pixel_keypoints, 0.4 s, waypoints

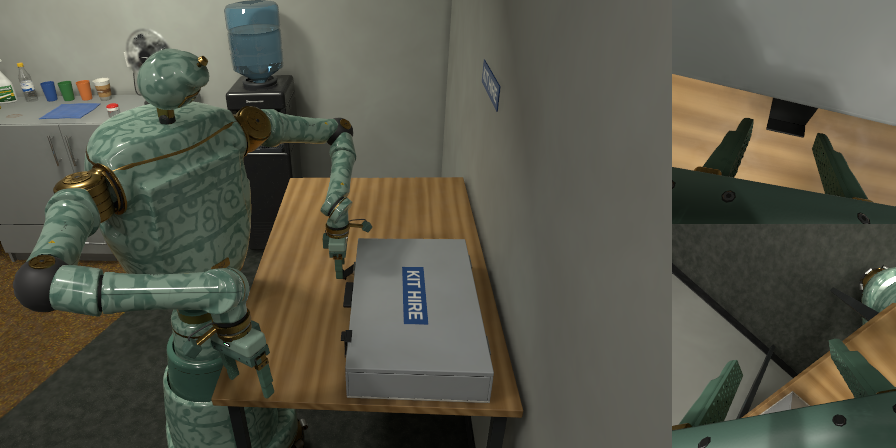R -165 301 1033, 16 89 44, -77 -17 62, 90. L 13 130 1607, 5 85 52, -8 52 -85, 62. Base. Camera 997, -5 -86 -52

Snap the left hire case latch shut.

R399657500 L501525510502586512504565507 B500500500
